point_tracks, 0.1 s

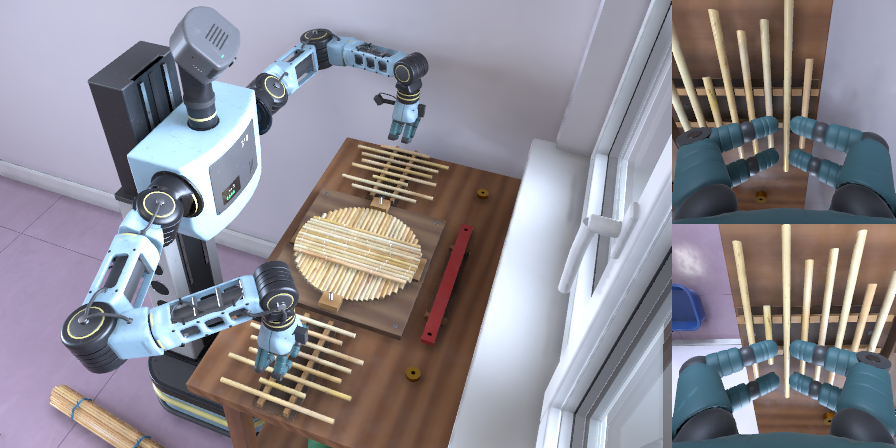R -102 262 1141, -1 71 70, 38 -65 66, 9, tips 19 -13 109, 19 12 109, -19 12 109, -19 -12 109. L 187 -231 1645, -1 72 70, 38 -64 67, 9, tips 19 13 109, 19 -13 109, -19 -13 109, -19 12 109. Base. Camera 1048, 1 -71 -70
0: (278.3, 322.2, 1.056)
1: (278.6, 365.4, 1.131)
2: (285.2, 353.3, 1.150)
3: (0.019, -0.013, 0.109)
4: (0.019, 0.012, 0.109)
5: (-0.019, 0.012, 0.109)
6: (-0.019, -0.012, 0.109)
10: (406.3, 102.2, 1.562)
11: (404.0, 136.6, 1.655)
12: (400.8, 142.4, 1.635)
13: (0.019, 0.013, 0.109)
14: (0.019, -0.013, 0.109)
15: (-0.019, -0.013, 0.109)
16: (-0.019, 0.012, 0.109)
base: (0.000, 0.000, 0.000)

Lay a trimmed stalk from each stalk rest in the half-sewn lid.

0: (282.4, 337.0, 1.092)
1: (282.8, 378.3, 1.166)
2: (289.1, 366.3, 1.185)
4: (0.019, 0.013, 0.110)
5: (-0.019, 0.013, 0.110)
6: (-0.019, -0.013, 0.110)
10: (405.1, 117.0, 1.598)
11: (402.9, 149.8, 1.691)
12: (399.8, 155.6, 1.672)
13: (0.019, 0.013, 0.110)
16: (-0.019, 0.013, 0.109)
